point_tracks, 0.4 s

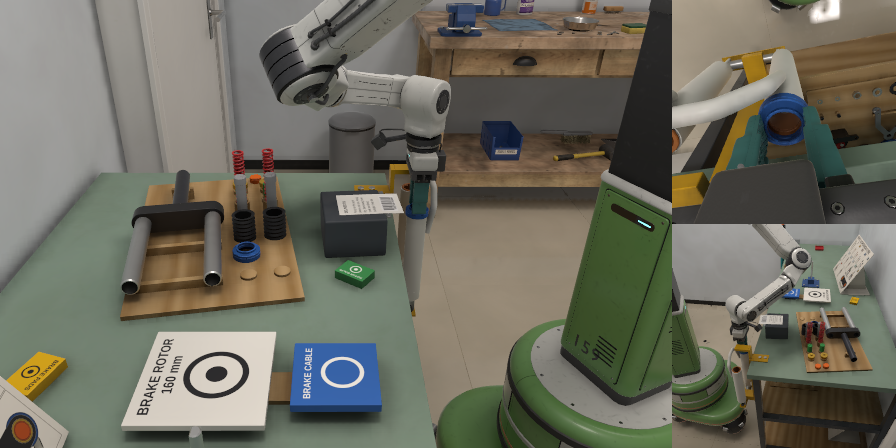R 170 -43 1198, -1 87 49, 1 49 -87, 34. Base. Camera 558, 0 -87 -49
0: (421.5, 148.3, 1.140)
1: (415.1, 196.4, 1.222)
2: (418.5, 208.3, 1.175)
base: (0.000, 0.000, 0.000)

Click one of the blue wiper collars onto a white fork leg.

0: (421.1, 151.9, 1.142)
1: (415.3, 200.5, 1.221)
2: (418.1, 210.4, 1.183)
